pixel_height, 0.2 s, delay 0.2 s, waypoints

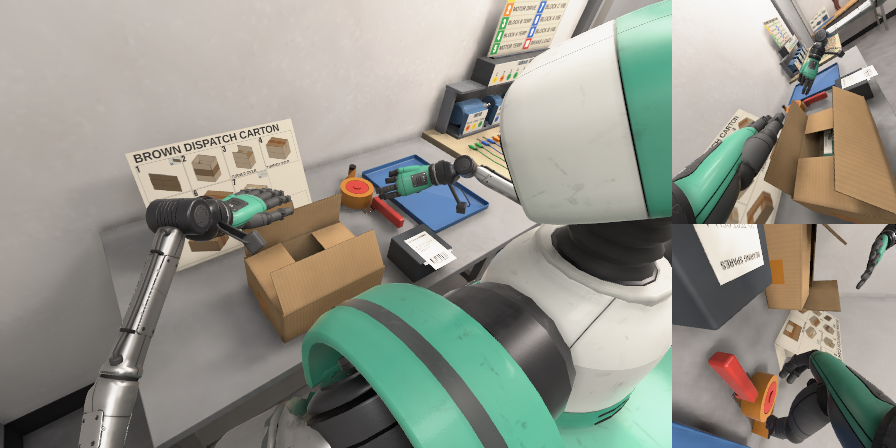R 203 584 818, -36 64 68, -88 1 -47, 55, tips 15 12 124, 23 82 125, 6 82 125, -10 40 66, -21 39 60. L -117 477 480, 8 97 22, -40 24 -88, 30, tips 55 -104 74, 27 -144 96, 5 -153 102, -17 -145 97, -39 -123 85. Base. Camera 692, 5 66 75, 100 -7 0

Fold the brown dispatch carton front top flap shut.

R388202062500500500499t500500500i500500500m500499500r500500500l500500501 L258238215500500500499t500500501i499501501m500500500r500500500l500501500 B500500500
